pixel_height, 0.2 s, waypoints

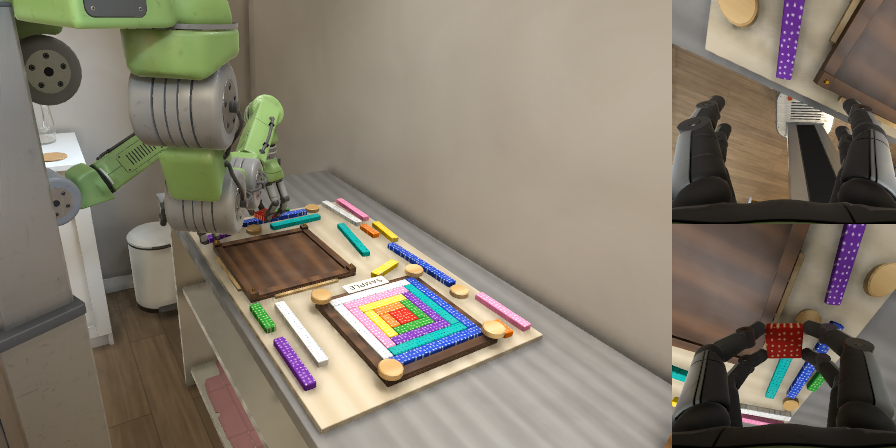R -159 512 1156, 0 100 -1, -81 0 58, 40, tips 18 -27 146, 18 28 146, -18 28 146, -18 -28 146. L -330 521 1062, 0 100 0, 81 0 -59, 126, tips 18 74 147, 18 -74 147, -18 -74 147, -18 74 147. Base. Camera 594, 2 42 91, 100 -5 0

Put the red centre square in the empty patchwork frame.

R264211082500500500485t500504498i500494499m500495499r500506499 L188226073500500500500 B505496512
